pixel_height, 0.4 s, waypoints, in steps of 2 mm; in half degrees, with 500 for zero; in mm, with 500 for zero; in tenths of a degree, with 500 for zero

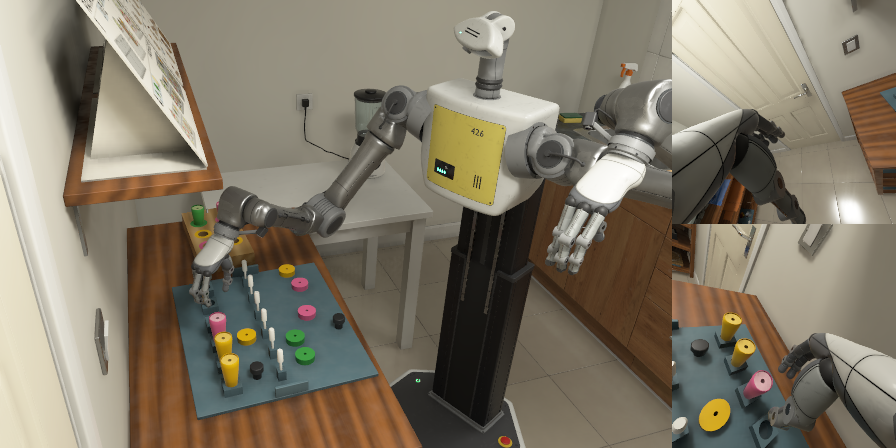R -280 887 1197, 0 100 0, -60 0 -80, 53, tips 13 16 134, 26 85 135, 6 85 135, -11 44 71. L 386 475 784, 0 100 0, 73 0 68, 104, tips 9 10 133, 25 -112 135, 7 -113 135, -11 -113 131. Base. Camera 1901, 1 49 87, 100 -2 0

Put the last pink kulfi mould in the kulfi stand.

R216306498499496500501t500500500i500501500r500500500 L576244713 B500500500
